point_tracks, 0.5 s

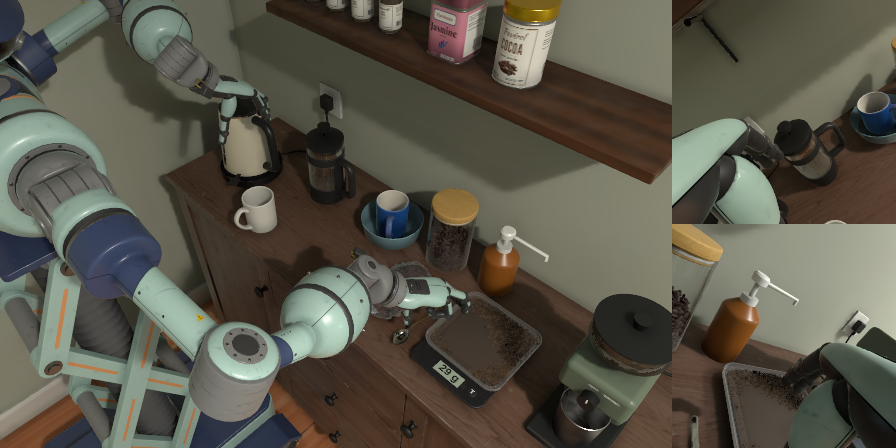R 194 175 1030, 30 64 71, 95 -29 -14, 96, tips 15 -9 124, 24 102 125, 6 103 126, -10 40 66. L -195 -206 1124, 4 71 70, -73 50 -46, 96, tips 15 12 123, 21 -106 124, 4 -106 125, -13 -107 122. Camera 950, -4 -71 -70
0: (422.6, 277.3, 0.945)
1: (405.1, 319.8, 1.038)
2: (462.5, 304.0, 1.022)
3: (0.015, -0.009, 0.124)
4: (0.024, 0.102, 0.125)
5: (0.006, 0.103, 0.126)
6: (-0.010, 0.040, 0.066)
10: (234.3, 76.2, 1.039)
11: (221.7, 138.5, 1.097)
12: (265.6, 116.0, 1.151)
13: (0.015, 0.012, 0.123)
14: (0.021, -0.106, 0.124)
15: (0.004, -0.106, 0.125)
16: (-0.013, -0.107, 0.122)

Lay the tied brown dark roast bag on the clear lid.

0: (412.1, 251.4, 0.987)
1: (390.0, 288.0, 1.088)
2: (446.9, 291.8, 1.053)
3: (0.016, -0.012, 0.123)
4: (0.024, 0.106, 0.124)
5: (0.006, 0.106, 0.125)
10: (234.8, 76.2, 1.040)
11: (222.2, 138.4, 1.098)
12: (266.0, 115.9, 1.152)
